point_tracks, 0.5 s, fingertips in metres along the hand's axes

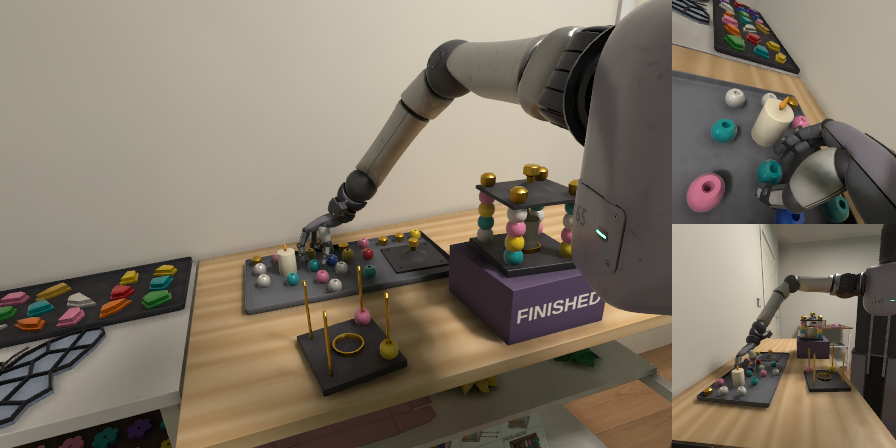R -50 80 886, -9 99 7, -87 -11 49, 34, tips 12 16 105, 20 63 105, 5 63 105, -8 34 56. Base. Camera 1239, -9 -93 -36
0: (317.4, 205.8, 0.878)
1: (323.2, 260.1, 0.872)
2: (303.1, 256.5, 0.899)
3 thumb: (0.012, 0.016, 0.105)
4 index: (0.020, 0.063, 0.105)
5 middle: (0.005, 0.063, 0.105)
6 ring: (-0.008, 0.034, 0.056)
base: (0.000, 0.000, 0.000)

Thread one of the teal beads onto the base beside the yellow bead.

0: (317.2, 209.5, 0.879)
1: (320.7, 263.3, 0.877)
2: (305.4, 260.4, 0.898)
3 thumb: (0.013, 0.021, 0.105)
4 index: (0.020, 0.058, 0.105)
5 middle: (0.005, 0.057, 0.105)
6 ring: (-0.008, 0.034, 0.055)
